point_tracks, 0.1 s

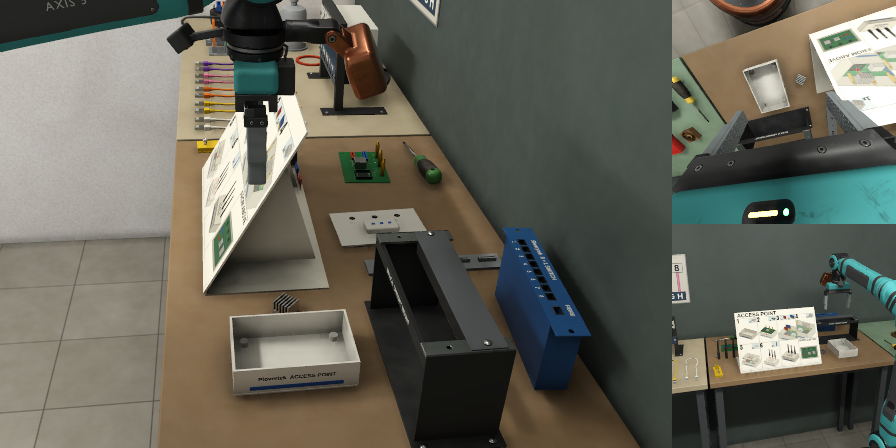R -97 -88 879, -5 86 51, -12 -51 85, 110. Base. Camera 660, 5 -86 -51
0: (254.2, 53.9, 0.818)
1: (256.0, 174.8, 0.823)
2: (253.7, 129.1, 0.934)
base: (0.000, 0.000, 0.000)

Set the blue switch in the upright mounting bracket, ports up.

0: (254.4, 53.6, 0.819)
1: (256.3, 174.4, 0.824)
2: (253.9, 128.8, 0.935)
base: (0.019, 0.046, -0.096)
